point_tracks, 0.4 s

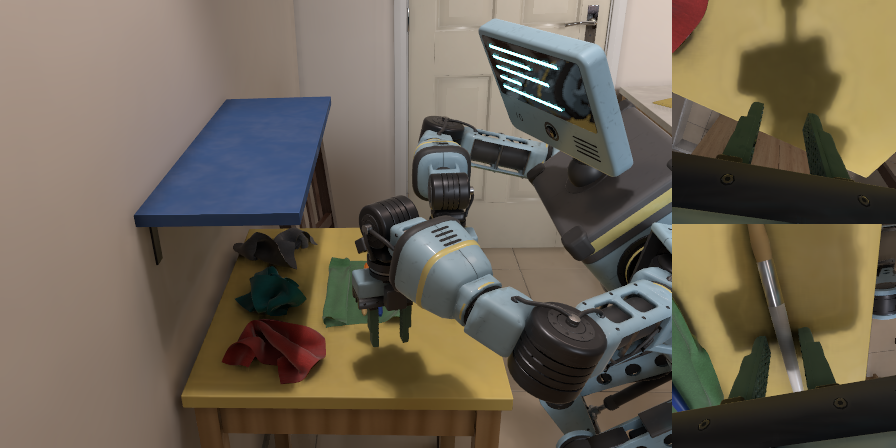R 220 126 1319, 4 90 43, 100 -4 -1, 29. L 88 185 1083, 4 90 43, 98 -12 17, 40. Base. Camera 715, -5 -90 -44
0: (446.0, 232.3, 1.268)
1: (432.0, 286.2, 1.320)
2: (456.2, 285.2, 1.319)
10: (388.2, 271.4, 1.032)
11: (405.7, 332.0, 1.088)
12: (370.9, 337.4, 1.078)
base: (0.000, 0.000, 0.000)

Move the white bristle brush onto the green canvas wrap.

0: (446.0, 232.2, 1.268)
1: (433.4, 286.1, 1.319)
2: (454.7, 285.2, 1.319)
10: (388.1, 271.4, 1.032)
11: (405.6, 332.0, 1.088)
12: (370.9, 337.3, 1.078)
